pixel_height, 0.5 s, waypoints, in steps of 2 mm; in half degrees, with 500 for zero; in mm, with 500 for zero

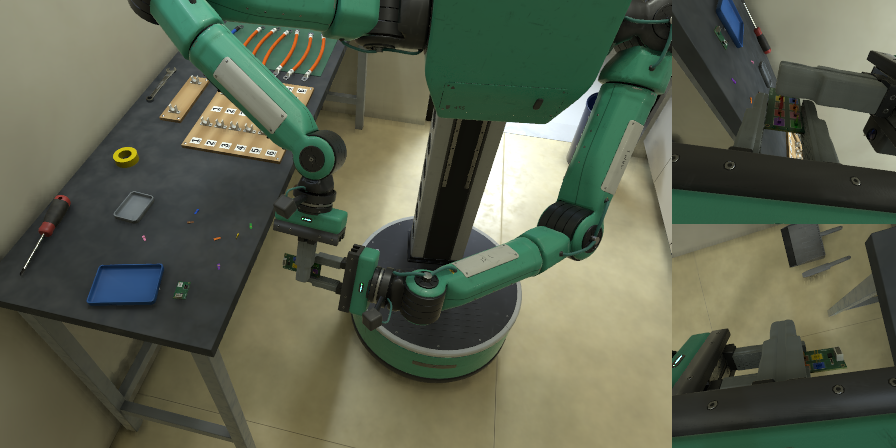R -54 700 491, -15 86 -48, -95 1 32, 0. L -50 717 518, -95 1 31, 15 -87 47, 29. Camera 1679, 0 76 65, 100 0 0

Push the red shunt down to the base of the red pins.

R304270487500500500500 L306265481500500500471
